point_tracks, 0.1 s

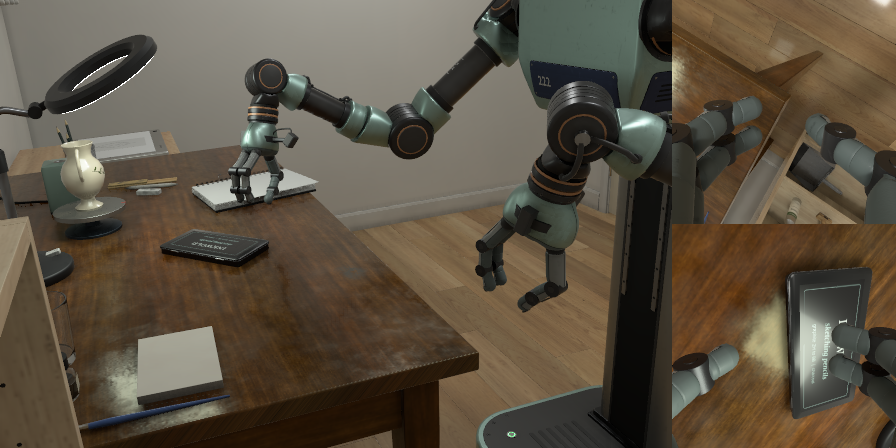R -154 -49 1296, -7 100 3, -48 -1 -88, 60, tips 0 -39 137, 12 39 138, -12 38 139. L 220 81 834, -16 81 57, 64 53 -56, 30, tips 0 24 146, 12 -23 146, -12 -23 146. Camera 1220, -7 -94 -34
0: (260.5, 136.6, 1.292)
1: (267.8, 198.9, 1.332)
2: (243.8, 197.3, 1.261)
3: (0.000, -0.039, 0.137)
4: (0.012, 0.039, 0.138)
5: (-0.012, 0.038, 0.139)
10: (543.0, 209.3, 0.766)
11: (526.2, 299.3, 0.820)
12: (494.8, 276.2, 0.848)
13: (0.000, 0.024, 0.146)
14: (0.012, -0.023, 0.146)
15: (-0.012, -0.023, 0.146)

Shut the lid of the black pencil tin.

done
